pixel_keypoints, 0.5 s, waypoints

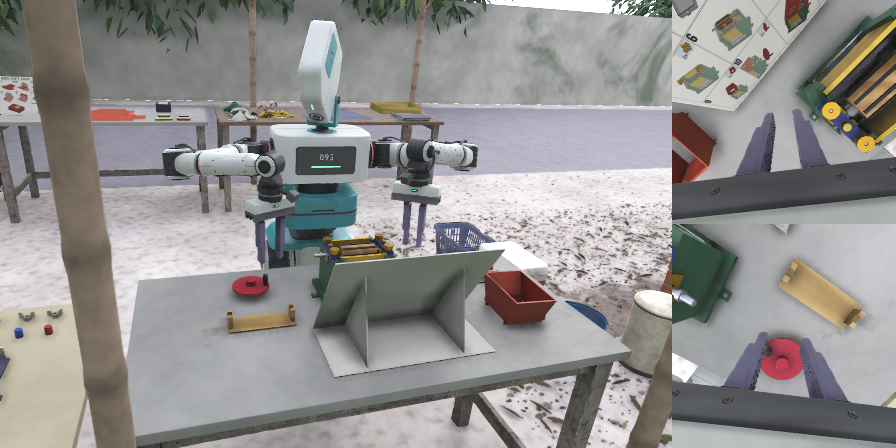R -181 86 1338, -5 93 37, -75 21 -62, 47. L 218 49 1383, -4 96 28, -92 -14 36, 26. Base. Camera 748, 5 -93 -37

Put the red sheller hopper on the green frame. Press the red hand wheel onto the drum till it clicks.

R419484538423535543415549530 L622479493610540484627541493 B500500500
